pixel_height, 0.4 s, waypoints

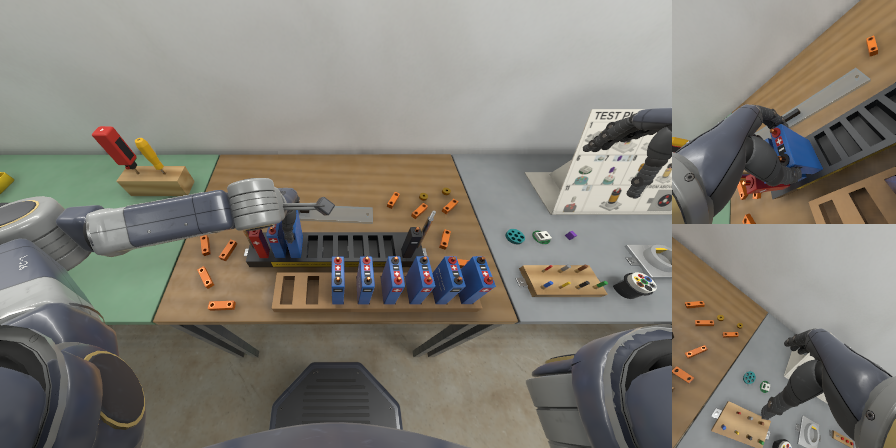R 495 308 345, 1 100 0, -1 0 100, 96, tips 15 -12 123, 21 106 124, 4 106 125, -13 107 122, -28 104 102. L -106 491 350, 0 100 0, 1 0 -100, 64, tips 15 -7 125, 24 -86 125, 6 -86 125, -10 -43 56, -22 -41 51. Base. Head 0 54. Camera 631, 0 81 58, 100 0 0

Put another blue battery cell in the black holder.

R612166324t500500500 L291226129500500500485t502471496i499515499m500515497r500500500l500500500 B500500500
